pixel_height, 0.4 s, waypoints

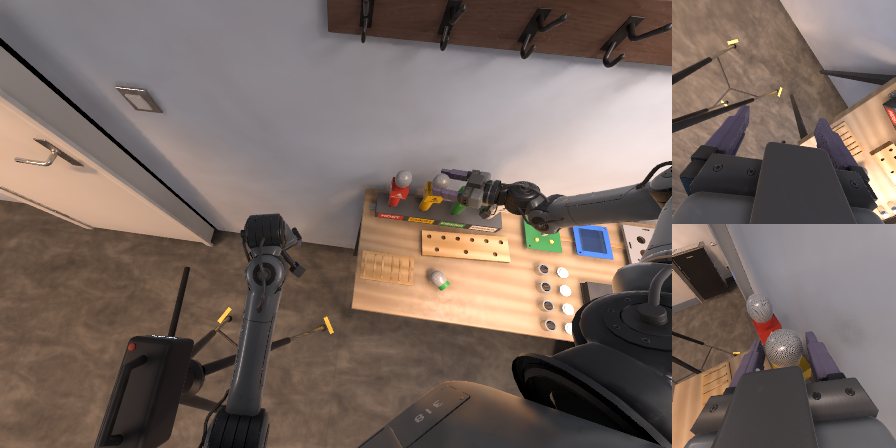R 313 739 420, -80 40 45, 49 -1 87, 60. L -150 727 206, -6 99 10, 85 0 53, 94. Base. Camera 967, 0 93 36, 100 0 0

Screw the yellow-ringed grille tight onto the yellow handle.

R440181227493501488500 L279250241 B500500500
